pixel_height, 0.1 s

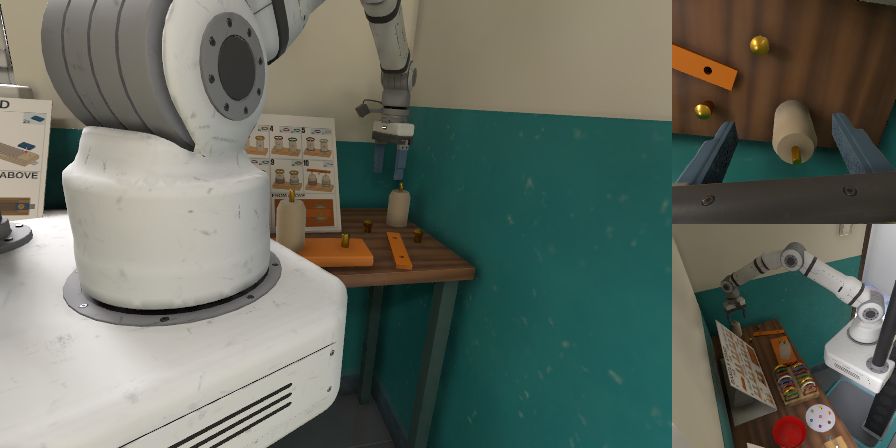R 143 154 913, 0 100 1, -44 -1 90, 80. Base. Camera 302, 2 32 95, 100 -7 0

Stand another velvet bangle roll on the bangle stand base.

R391171145499511500500
